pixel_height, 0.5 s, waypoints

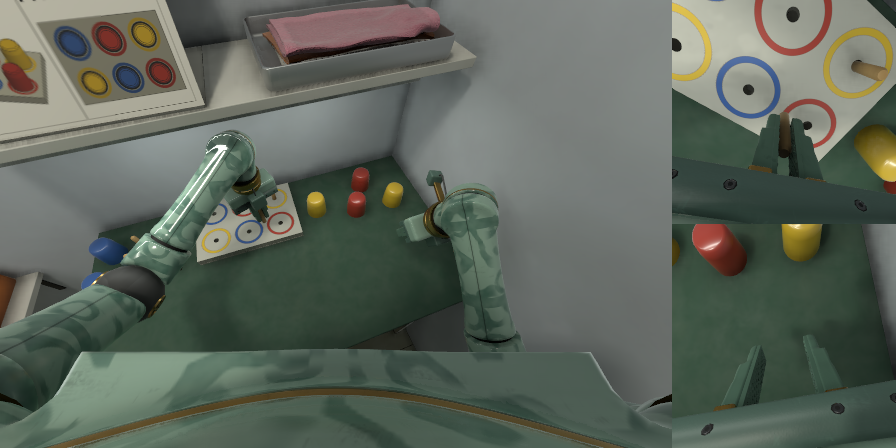R 180 505 300, -15 91 39, 94 0 35, 40. L -196 526 357, 0 100 0, 77 0 63, 11. Base. Head 0 58. Camera 606, 0 85 53, 100 0 0

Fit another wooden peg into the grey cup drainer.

R409228101 L276212073501500500489 B500500500
